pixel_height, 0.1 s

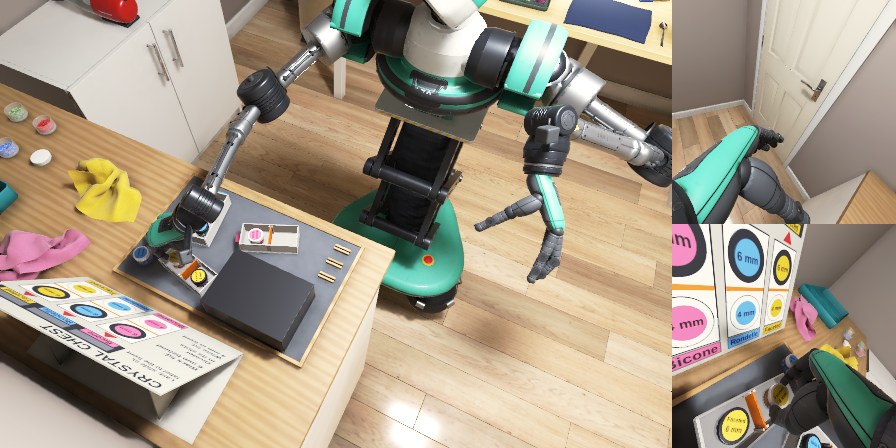R -360 914 484, -1 100 1, -100 -1 4, 19, tips 15 23 124, 15 69 125, 6 44 63, -10 42 57, -22 41 52. L 288 682 371, -63 65 -42, -66 -17 73, 96, tips 15 12 123, 21 -106 124, 4 -106 125, -13 -107 122, -28 -104 102. Base. Camera 976, 0 85 53, 100 0 0

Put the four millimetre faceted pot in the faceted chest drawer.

R176257051500500500485t500509499i501492499m500500500r500499500l500500500 L506249294
